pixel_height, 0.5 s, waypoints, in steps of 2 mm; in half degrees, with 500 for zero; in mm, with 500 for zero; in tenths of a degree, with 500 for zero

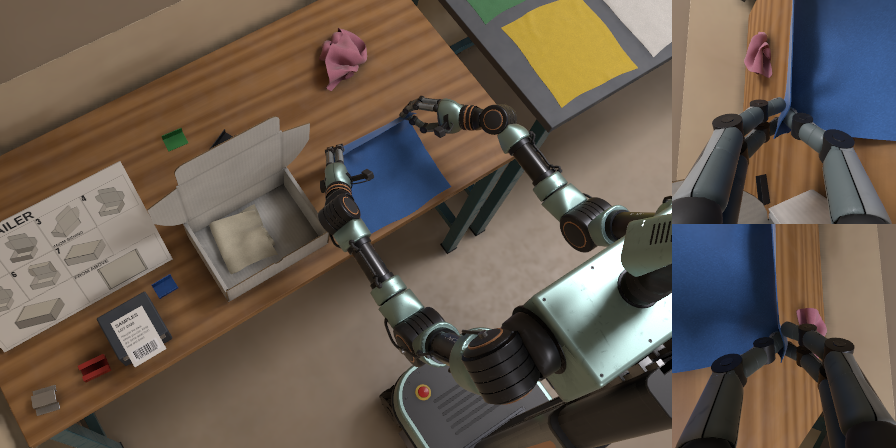R 274 1576 933, -82 49 32, -31 -83 47, 0, tips 0 -7 146, 12 5 147, -12 3 147. L 98 1577 816, 2 48 87, 31 83 -47, 0, tips 0 6 147, 12 -6 147, -12 -5 148. Base. Camera 2476, 6 93 37, 100 -6 0

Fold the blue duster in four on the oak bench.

R410115452501500500500t500512495i500491496m500491496 L339156451500500500501t500487493i500510495m500511495 B500500500
